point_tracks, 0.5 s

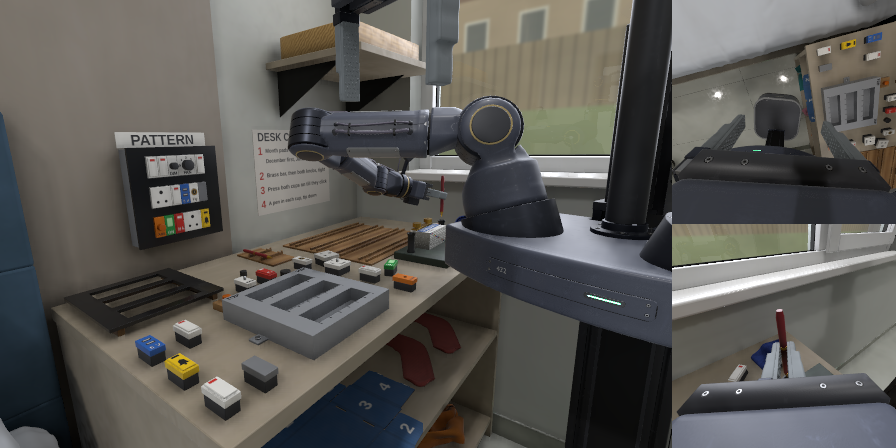R 314 -87 1113, 92 16 37, 33 19 -92, 8. L 47 -130 337, 3 98 21, -54 -16 82, 110. Base. Camera 1093, -3 -98 -21
0: (405.8, 186.4, 1.069)
1: (436.9, 193.6, 1.126)
2: (442.5, 194.8, 1.100)
10: (386.6, -71.6, 0.312)
11: (346.1, 89.3, 0.391)
12: (442.7, 66.4, 0.284)
base: (0.000, 0.000, 0.000)

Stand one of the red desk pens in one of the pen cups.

0: (405.1, 195.9, 1.073)
1: (436.4, 202.6, 1.129)
2: (441.5, 203.8, 1.105)
10: (386.7, -71.7, 0.311)
11: (346.2, 89.2, 0.391)
12: (442.9, 66.2, 0.284)
